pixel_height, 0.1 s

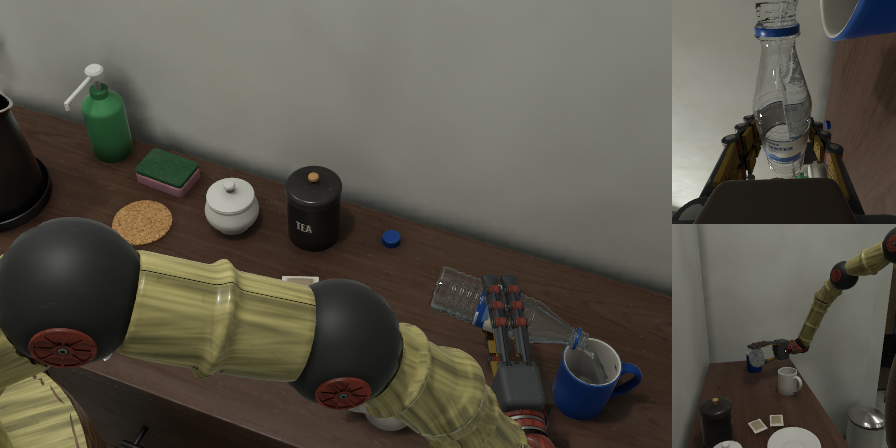R 224 978 735, -5 -3 100, -7 100 3, 60. Camera 1118, 1 74 67, 100 -1 0

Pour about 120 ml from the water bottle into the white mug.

R494302141501500501493
